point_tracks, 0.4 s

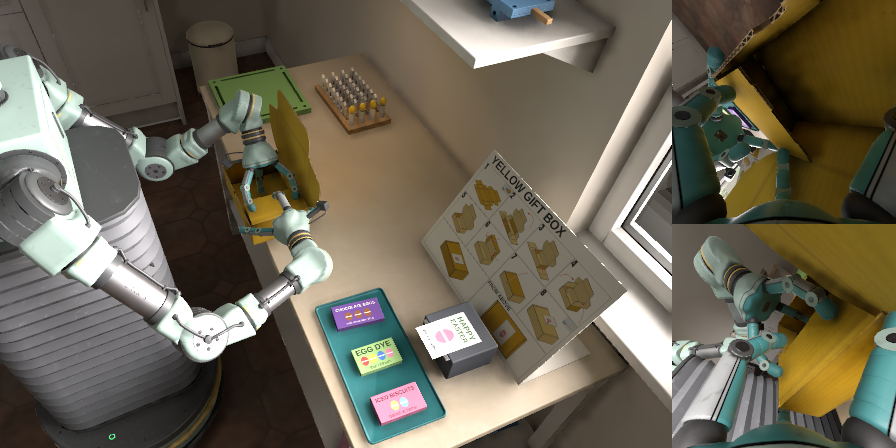R -147 -63 1298, -41 -65 64, 0 70 71, 138, tips 0 -5 145, 99 55 126, -97 56 127. L -168 -63 1354, 24 95 21, -32 -13 94, 142, tips 0 112 126, 55 -34 144, -56 -34 147. Base. Camera 1036, 2 -67 -74
0: (292.8, 229.4, 1.221)
1: (272.6, 172.9, 1.242)
2: (278.0, 220.1, 1.354)
3: (0.000, -0.005, 0.145)
4: (0.099, 0.055, 0.126)
5: (-0.097, 0.056, 0.127)
10: (257.3, 153.2, 1.329)
11: (263.7, 196.2, 1.430)
12: (276.8, 201.4, 1.278)
13: (0.000, 0.112, 0.126)
14: (0.055, -0.034, 0.144)
15: (-0.056, -0.034, 0.147)
base: (0.000, 0.000, 0.000)

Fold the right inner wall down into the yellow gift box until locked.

0: (292.4, 227.8, 1.220)
1: (272.2, 171.6, 1.242)
2: (277.6, 218.5, 1.352)
4: (0.095, 0.063, 0.126)
5: (-0.092, 0.058, 0.130)
10: (257.0, 154.7, 1.333)
11: (264.0, 198.0, 1.427)
12: (276.1, 202.3, 1.287)
14: (0.054, -0.032, 0.146)
15: (-0.052, -0.026, 0.147)
